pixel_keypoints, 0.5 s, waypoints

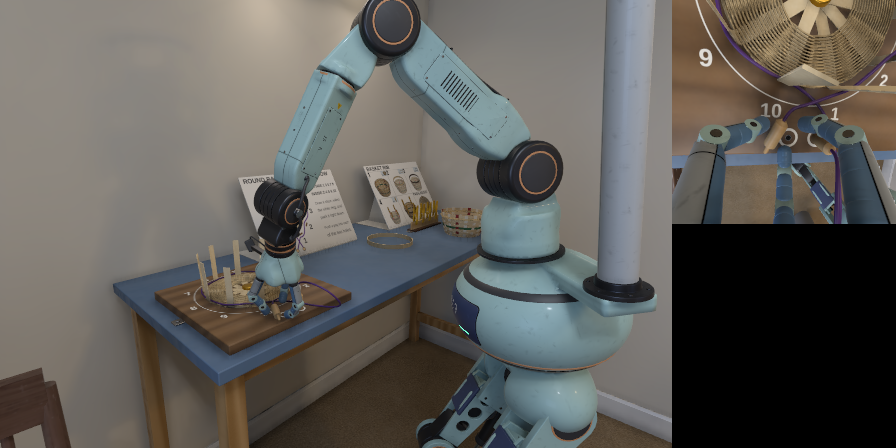R -122 176 801, -9 85 52, 93 -11 35, 37, tips 0 -27 147, 23 13 147, -22 13 146. Base. Camera 1198, 0 -97 -23

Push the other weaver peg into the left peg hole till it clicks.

R442551515426627496454617506t500500500i501500500m496500501 B500500500
